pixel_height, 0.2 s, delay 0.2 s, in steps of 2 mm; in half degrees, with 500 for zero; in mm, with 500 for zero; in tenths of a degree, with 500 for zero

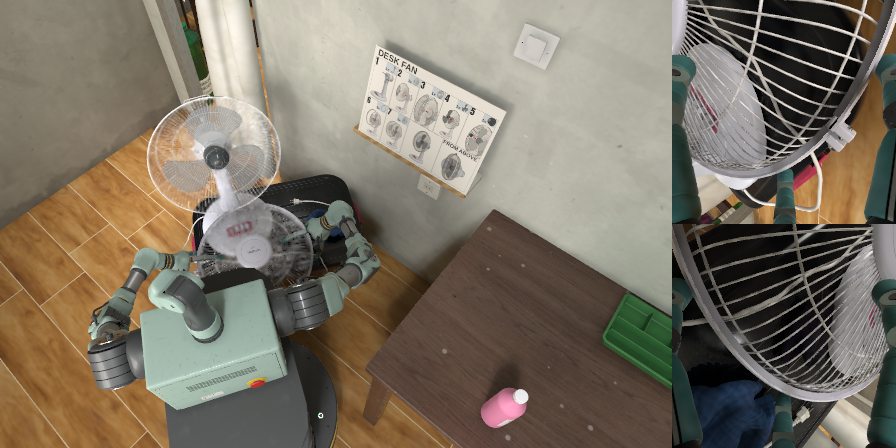R -127 1526 904, -62 78 -3, -60 -44 67, 142, tips 0 -84 145, 71 41 146, -72 41 146. L -495 1543 804, 61 74 29, -15 46 -87, 142, tips 0 84 146, 72 -41 147, -73 -40 146. Base. Camera 1949, 0 84 54, 100 0 0

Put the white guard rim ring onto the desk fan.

R300238221500501502493t500507503i500500500m502500500 L204263213500500498494t500495502i500500500m505498501
